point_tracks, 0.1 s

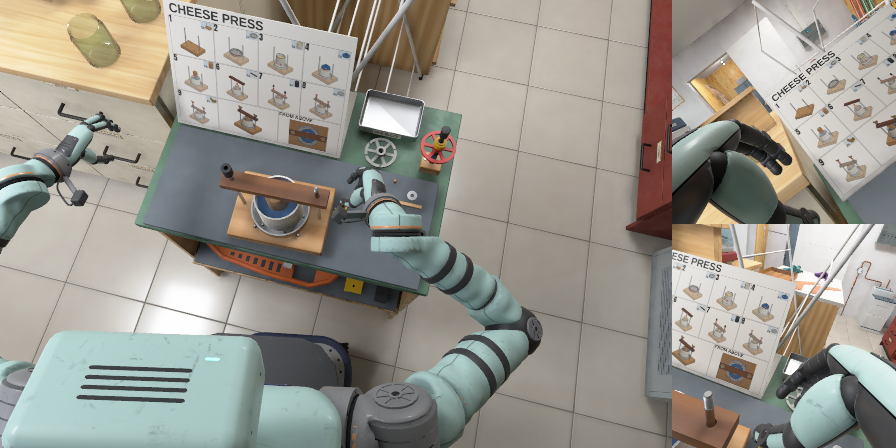R 23 -64 889, -51 8 85, 32 -90 28, 18, tips 13 18 104, 13 60 105, 5 37 63. L -455 -164 954, 30 -8 95, -21 97 15, 46, tips 13 -10 105, 18 -69 106, 3 -69 105. Base. Camera 1069, 0 -29 -96
0: (385.5, 178.8, 0.787)
1: (343.9, 198.1, 0.884)
2: (350.2, 180.4, 0.894)
3: (0.013, 0.018, 0.104)
4: (0.013, 0.060, 0.105)
5: (0.005, 0.037, 0.063)
10: (59.8, 136.8, 0.840)
11: (108.1, 158.3, 0.959)
12: (112.7, 126.0, 0.949)
13: (0.013, -0.010, 0.105)
14: (0.018, -0.069, 0.106)
15: (0.003, -0.069, 0.105)
base: (0.000, 0.000, 0.000)

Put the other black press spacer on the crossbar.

0: (408.2, 189.9, 0.810)
1: (366.4, 205.1, 0.910)
2: (373.9, 188.4, 0.921)
10: (59.9, 136.7, 0.840)
11: (108.0, 158.3, 0.959)
12: (112.7, 126.0, 0.949)
13: (0.013, -0.009, 0.105)
